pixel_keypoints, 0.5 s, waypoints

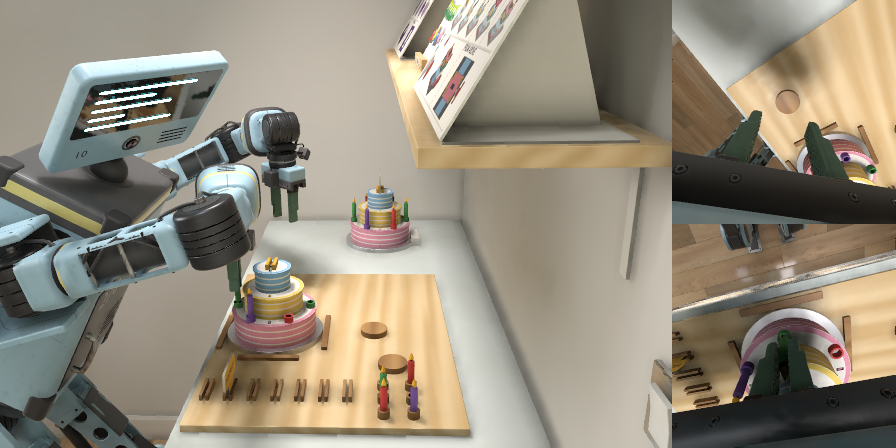R -207 123 1354, 3 95 32, 5 -32 95, 11. L -121 -23 1569, 3 95 32, 67 22 -71, 50. Base. Camera 676, -2 -95 -32

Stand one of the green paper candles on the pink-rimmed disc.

R395514503399600505401593501 L446411500458489500440480500 B500500500
